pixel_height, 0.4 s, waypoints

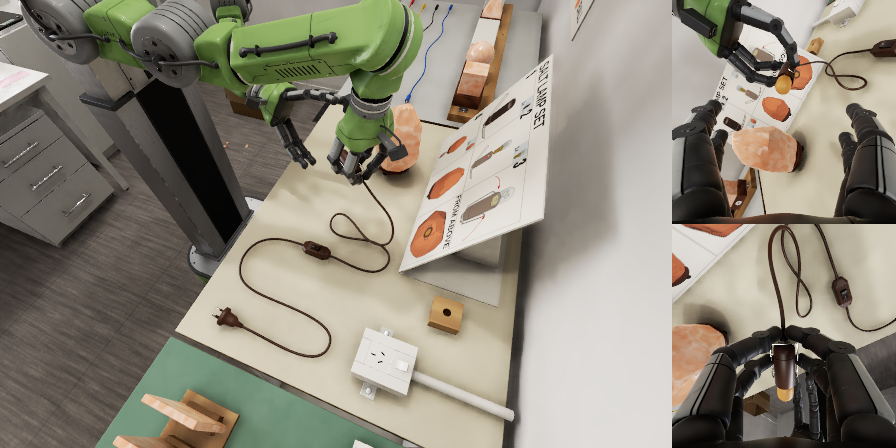R 24 434 431, -10 99 10, -81 -2 -58, 2, tips 18 -9 147, 18 9 147, -18 20 148, -18 -20 149. L -49 430 540, 79 25 -56, -46 84 -28, 126, tips 18 74 147, 18 -74 147, -18 -74 147, -18 74 147. Base. Camera 590, -3 82 58, 100 4 0

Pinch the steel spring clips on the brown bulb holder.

R362177163492538496499t500501500i500499499m500488496r500513496 L334122147457473534500t500500500i500500500m500500500r500500500 B500500500
